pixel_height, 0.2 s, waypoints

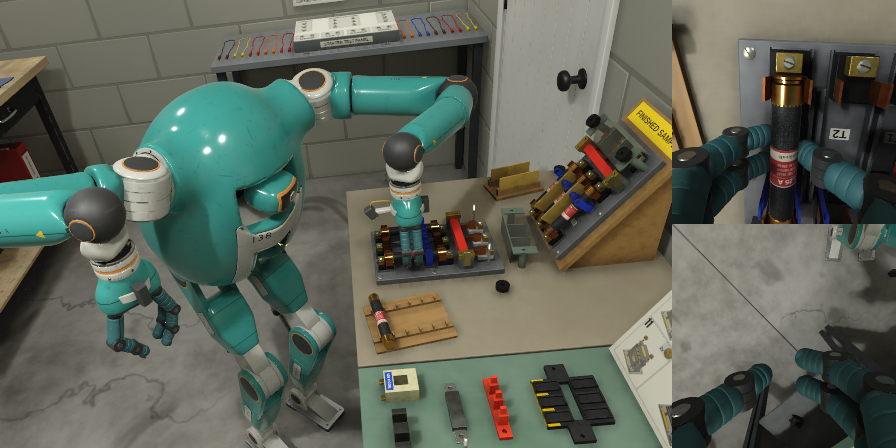R -345 600 565, 0 100 0, 63 0 78, 17, tips 0 -17 145, 12 16 146, -12 16 147. L 76 732 874, 3 100 -7, -2 7 100, 14, tips 0 16 145, 12 -15 146, -12 -15 146. Base. Camera 772, -6 59 81, 99 11 0

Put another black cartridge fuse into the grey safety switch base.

R151340172500500500499t500501500i500499500m500499500 L410253041500500500501t500501500i500499500m500499500 B500500500
